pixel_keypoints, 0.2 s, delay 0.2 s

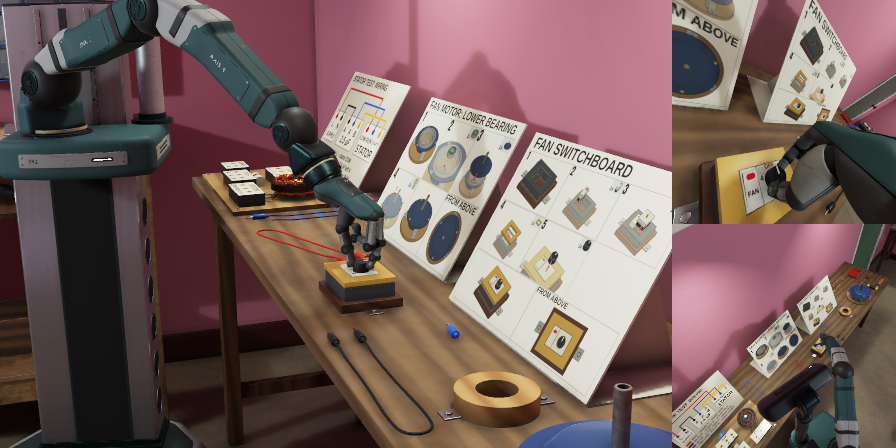R 42 58 1531, 4 97 24, 81 11 -57, 10, tips 13 29 124, 15 63 125, 7 45 63. Base. Camera 509, -3 -97 -25

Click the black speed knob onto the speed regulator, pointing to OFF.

R522445499515550500533555498t500495500i500504500m500500500
